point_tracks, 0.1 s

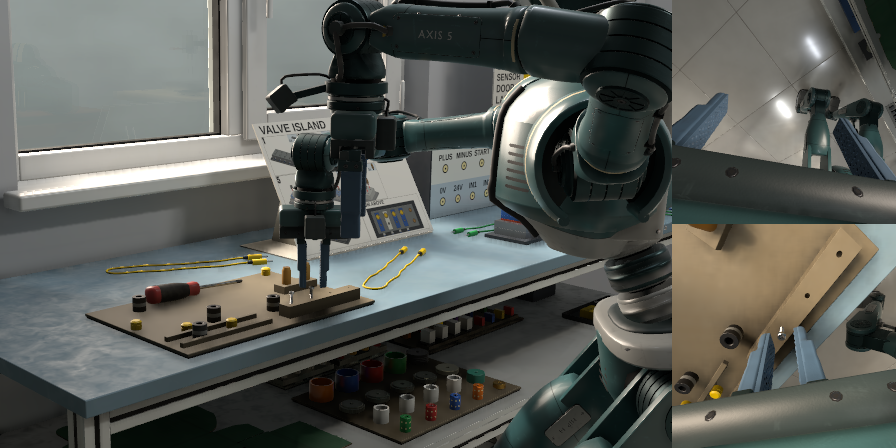R -38 91 1582, -2 98 21, 100 1 8, 22. L 20 -9 1094, -1 98 21, 8 -20 98, 110. Base. Camera 475, 1 -98 -21
0: (313.2, 206.5, 1.557)
1: (299.1, 278.4, 1.580)
2: (324.6, 278.5, 1.583)
10: (354.8, 108.6, 1.069)
11: (356.0, 204.3, 1.157)
12: (349.2, 226.9, 1.031)
base: (0.000, 0.000, 0.000)

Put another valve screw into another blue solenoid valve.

0: (313.1, 210.7, 1.558)
1: (299.0, 282.5, 1.582)
2: (324.6, 282.7, 1.585)
10: (354.9, 108.9, 1.069)
11: (356.1, 204.6, 1.158)
12: (349.3, 227.2, 1.031)
